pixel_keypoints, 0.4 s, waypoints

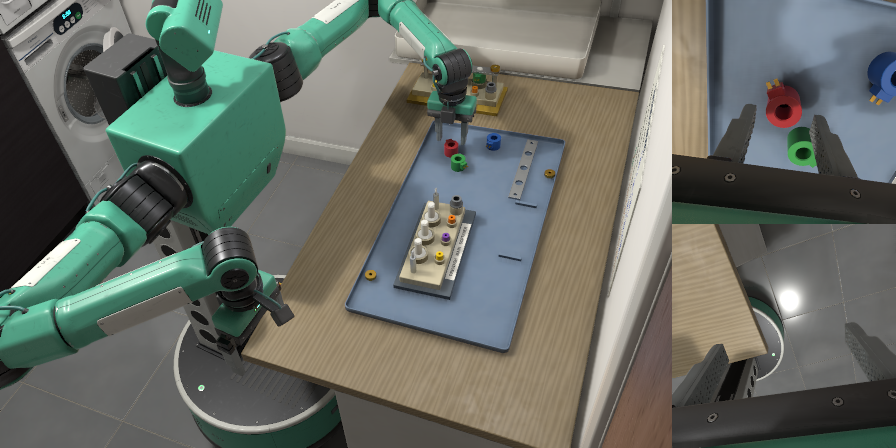R -129 192 1109, 11 68 72, -49 67 -56, 110. L 294 -221 1695, 11 69 72, 92 20 -34, 51. Base. Camera 1161, -12 -68 -72

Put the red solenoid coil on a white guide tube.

R407606500443628500400717500 L614324511626385509600375511 B500500500
